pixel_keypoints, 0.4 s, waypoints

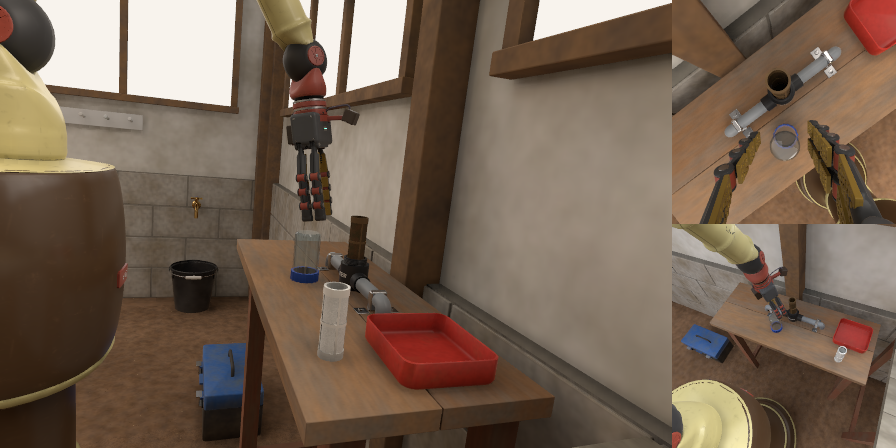R -31 -31 856, 10 99 13, -29 16 -94, 66. Camera 270, 10 -98 -17

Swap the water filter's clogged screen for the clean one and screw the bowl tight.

R471388496507464488501471483
